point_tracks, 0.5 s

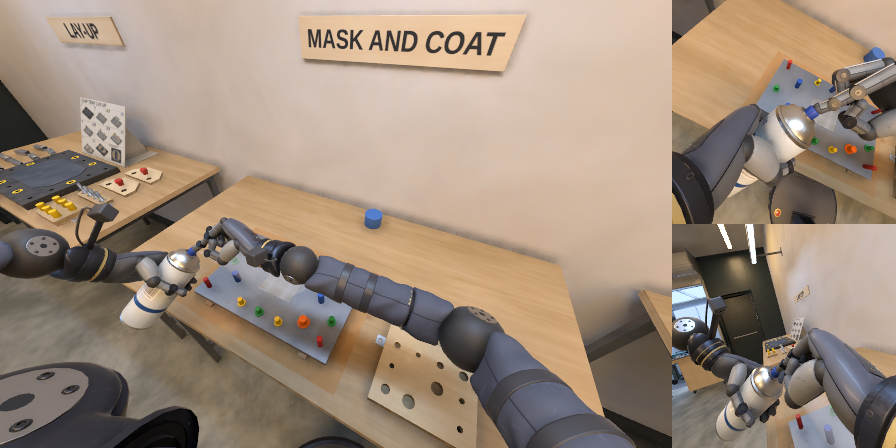R -286 51 487, -92 36 14, -32 -91 27, 0, tips 21 44 80, 17 48 125, 6 43 75, -10 40 66, -23 39 59. L -320 132 501, 70 64 30, 19 24 -95, 23, tips 13 -23 120, 19 -65 121, 5 -57 123, -13 -64 121, -28 -85 109. Base. Head 18 41. Camera 593, 0 -75 -66
0: (248.2, 226.7, 0.470)
1: (198.9, 251.7, 0.484)
2: (197.4, 242.8, 0.489)
3: (0.021, 0.044, 0.080)
4: (0.017, 0.048, 0.125)
5: (0.006, 0.043, 0.075)
6: (-0.010, 0.040, 0.066)
7: (-0.023, 0.039, 0.059)
10: (132.5, 250.5, 0.465)
11: (182.0, 289.5, 0.481)
12: (190.4, 279.6, 0.522)
13: (0.013, -0.023, 0.120)
14: (0.019, -0.065, 0.121)
15: (0.005, -0.057, 0.123)
16: (-0.013, -0.064, 0.121)
17: (-0.028, -0.085, 0.109)
base: (0.000, 0.000, 0.000)
head: (0.311, 0.721)

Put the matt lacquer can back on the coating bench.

0: (265.2, 207.2, 0.468)
1: (215.7, 233.8, 0.482)
2: (213.9, 225.1, 0.487)
4: (0.017, 0.045, 0.124)
10: (132.2, 248.9, 0.463)
11: (182.6, 287.2, 0.488)
12: (188.1, 280.6, 0.514)
13: (0.022, -0.073, 0.097)
14: (0.020, -0.043, 0.114)
15: (0.005, -0.043, 0.117)
16: (-0.012, -0.059, 0.119)
17: (-0.027, -0.081, 0.110)
